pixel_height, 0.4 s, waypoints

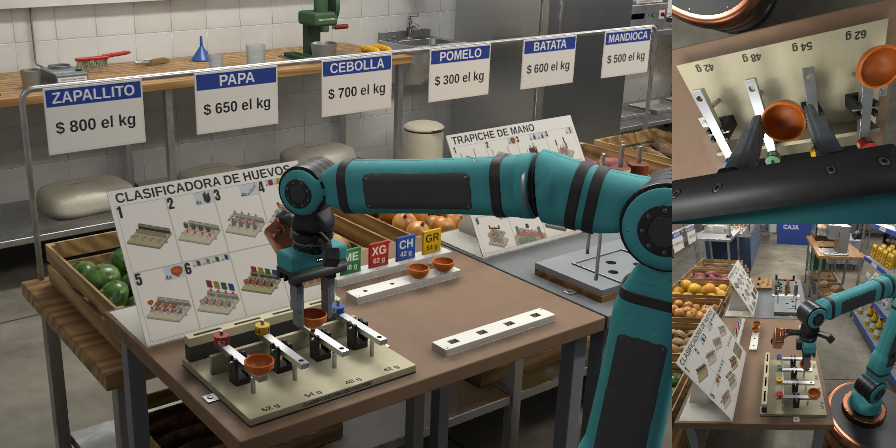R -38 642 1418, 0 100 0, -81 0 -58, 47. Camera 767, 0 32 95, 100 0 0

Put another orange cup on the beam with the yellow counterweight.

R300327120499503500498
